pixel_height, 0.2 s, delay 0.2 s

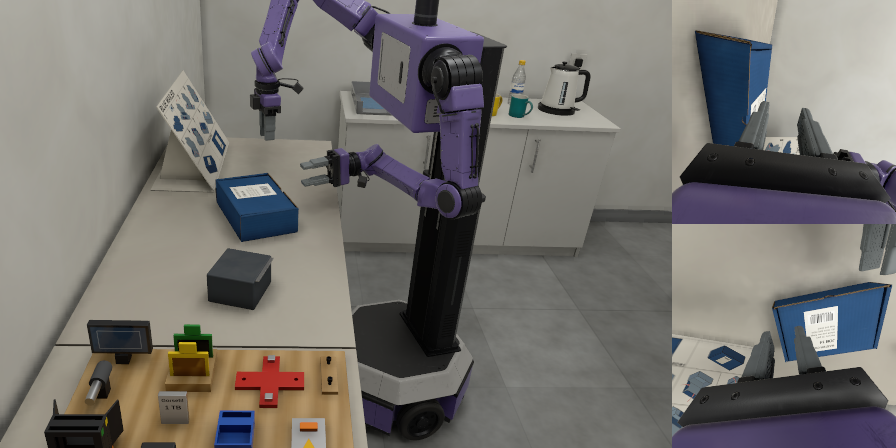R -165 585 1611, 0 100 0, 42 0 -91, 30. L -46 656 1500, -91 9 -41, -8 -100 -4, 40. Base. Camera 793, 3 47 88, 100 -6 0

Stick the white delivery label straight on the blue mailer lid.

done
